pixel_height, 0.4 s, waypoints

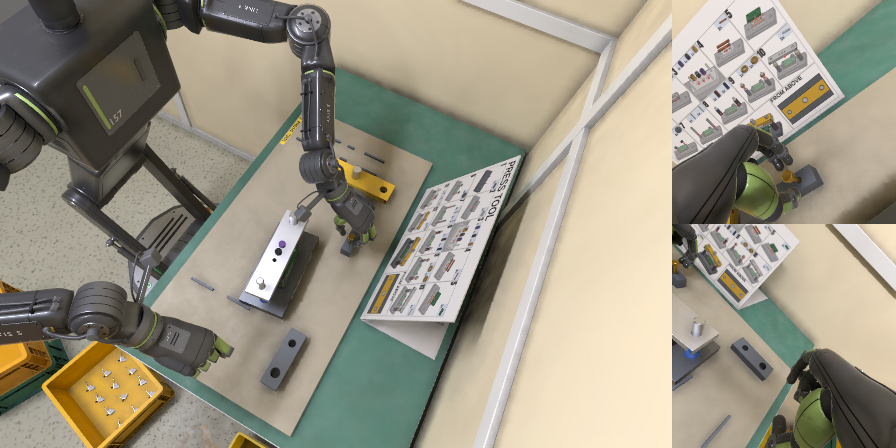R -191 790 151, 0 100 0, 96 0 -26, 26, tips 16 19 107, 17 75 108, 6 44 74, -10 40 66, -21 39 59. L 96 897 441, 0 100 1, -89 -1 46, 28, tips 15 -26 124, 24 -68 125, 6 -69 125, -10 -40 66, -21 -39 60. Base. Camera 972, 6 88 46, 100 -7 0

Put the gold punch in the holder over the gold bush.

R202347182t500500500i500500500m500500500r500500499l500500499 L350235074500500500491t500496500i500505500m500505500r500500500l500500500
